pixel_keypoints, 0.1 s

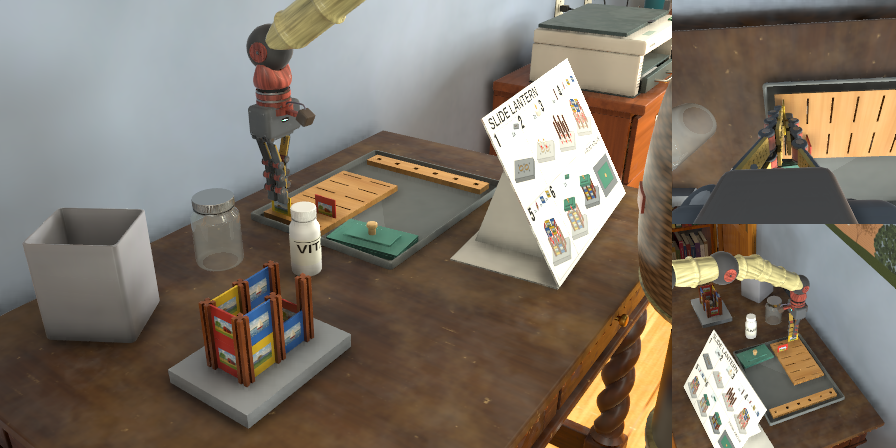R -108 -62 1384, 3 90 44, 63 -36 69, 2. Base. Camera 629, -3 -89 -45

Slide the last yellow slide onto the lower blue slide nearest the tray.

R439350494440441496446436493 B500500500
